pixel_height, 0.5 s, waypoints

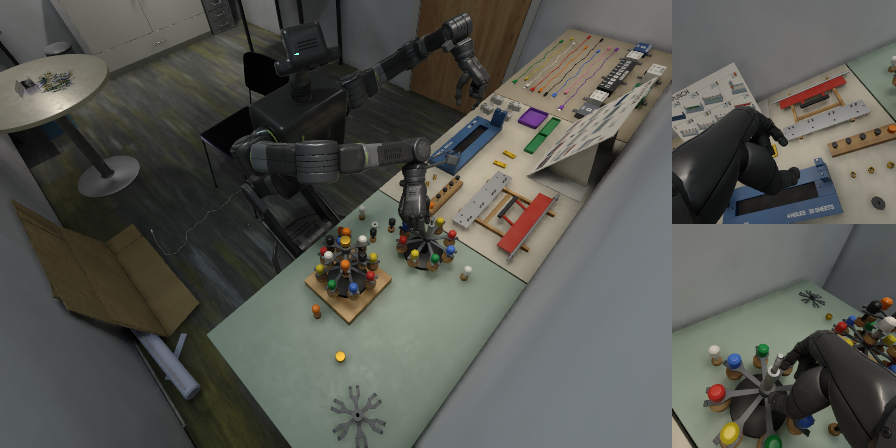R 215 772 561, 33 93 -16, -37 -3 -93, 21, tips 15 22 124, 15 72 126, 6 44 71, -10 41 64, -22 40 58. L 392 635 956, -12 98 -17, -81 0 58, 19, tips 15 -23 125, 15 -71 126, 6 -43 74, -10 -41 66, -21 -39 60. Base. Camera 913, -5 80 60, 100 6 0

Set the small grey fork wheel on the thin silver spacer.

R405285138504500502502t500498500i500501500m500499503r500499502l501499502 L466103279500500500501t500500500i500500500m500500500r500500500l500500500 B500500500
